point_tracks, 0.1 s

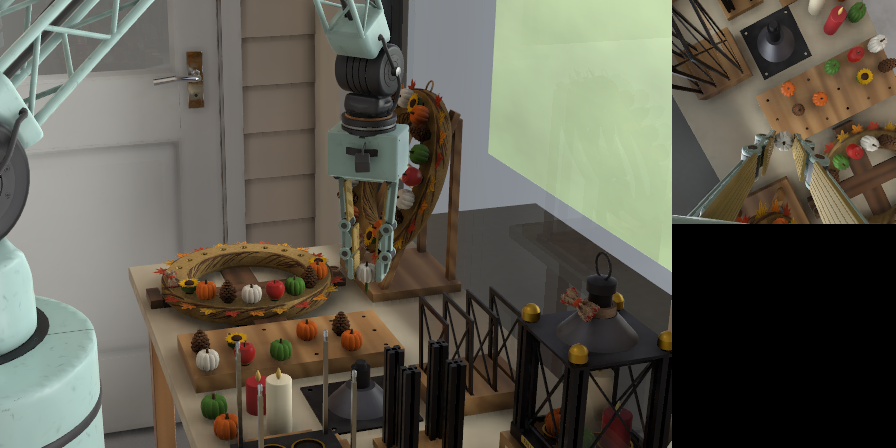R 53 68 1904, 0 94 34, -96 -10 28, 34. Base. Camera 858, 1 -94 -35
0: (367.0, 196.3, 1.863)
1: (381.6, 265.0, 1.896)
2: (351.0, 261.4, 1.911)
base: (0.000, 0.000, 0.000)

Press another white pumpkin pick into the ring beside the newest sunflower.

0: (352.4, 183.9, 1.908)
1: (357.4, 250.1, 1.947)
2: (346.0, 249.4, 1.949)
